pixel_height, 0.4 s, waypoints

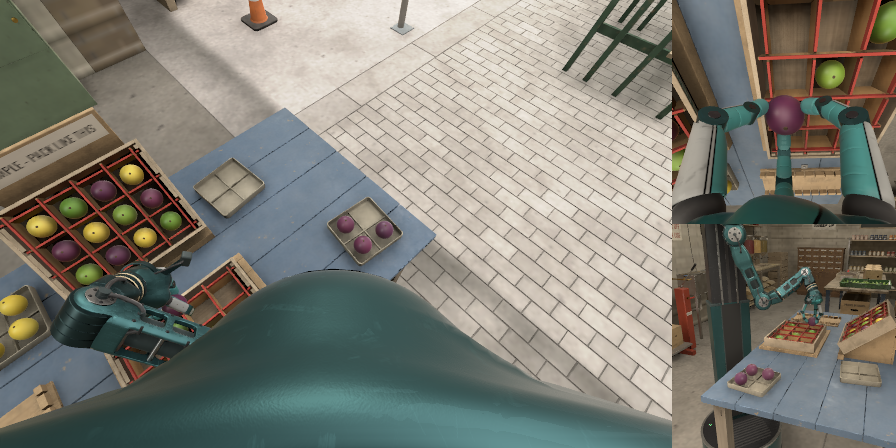R -354 662 155, 0 100 0, 18 0 -98, 44, tips 0 -29 152, 27 16 152, -26 15 152. Base. Camera 799, 0 88 47, 100 0 0

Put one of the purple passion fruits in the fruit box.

R171303137500500500485t500515494i481489491m519489492 B435508362
